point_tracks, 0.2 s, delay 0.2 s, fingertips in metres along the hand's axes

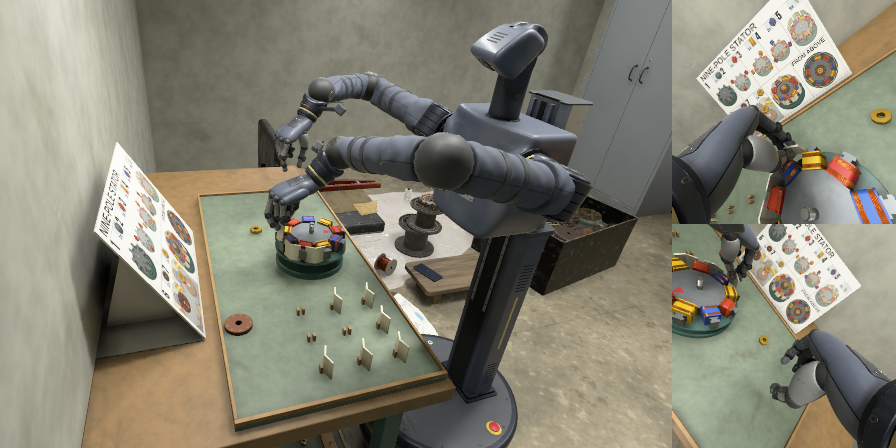R -123 -166 1211, -9 87 48, -73 27 -63, 20, tips 15 22 124, 15 72 126, 6 44 74, -10 40 66, -21 39 59. L -133 -1 1009, -23 87 44, 91 3 41, 0, tips 15 -40 124, 24 -52 126, 6 -52 125, -10 -42 56, -22 -42 51. Base. Camera 628, 9 -87 -48
0: (293.1, 122.6, 1.154)
1: (297.0, 163.1, 1.224)
2: (285.7, 165.8, 1.198)
3 thumb: (0.015, 0.022, 0.124)
4 index: (0.015, 0.072, 0.126)
5 middle: (0.006, 0.044, 0.074)
6 ring: (-0.010, 0.040, 0.066)
7 little: (-0.021, 0.039, 0.059)
10: (288.0, 176.0, 0.956)
11: (282.6, 222.7, 1.013)
12: (274.4, 222.5, 1.005)
13 thumb: (0.015, -0.040, 0.124)
14 index: (0.024, -0.052, 0.126)
15 middle: (0.006, -0.052, 0.125)
16 ring: (-0.010, -0.042, 0.056)
17 little: (-0.022, -0.042, 0.051)
base: (0.000, 0.000, 0.000)

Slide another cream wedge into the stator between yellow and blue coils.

0: (293.0, 122.6, 1.154)
1: (296.8, 163.2, 1.224)
2: (285.7, 165.8, 1.199)
3 thumb: (0.015, 0.023, 0.124)
5 middle: (0.006, 0.043, 0.074)
6 ring: (-0.010, 0.040, 0.065)
10: (282.6, 179.5, 0.956)
11: (281.4, 225.8, 1.016)
12: (273.1, 226.1, 1.009)
13 thumb: (0.017, -0.054, 0.119)
14 index: (0.022, -0.044, 0.123)
15 middle: (0.006, -0.047, 0.122)
16 ring: (-0.011, -0.042, 0.056)
